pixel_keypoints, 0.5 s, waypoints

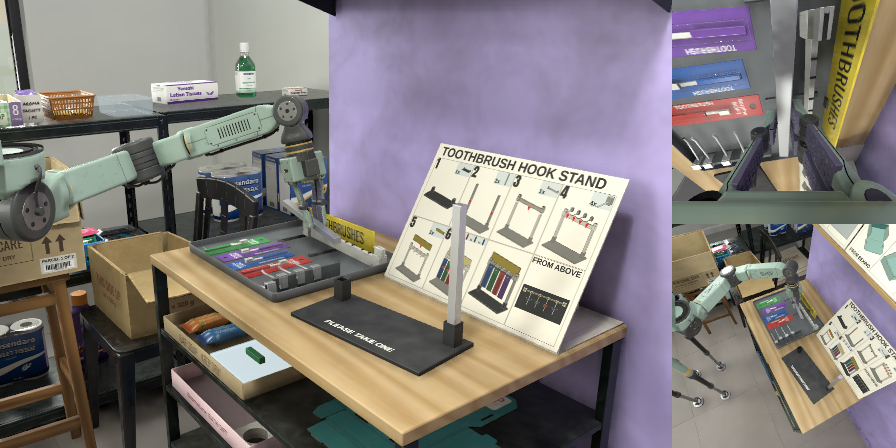R -48 -11 1486, 20 96 17, 85 -26 46, 15. Base. Camera 1350, 0 -96 -29

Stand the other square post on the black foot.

R467404399479479438488475427 B500500500
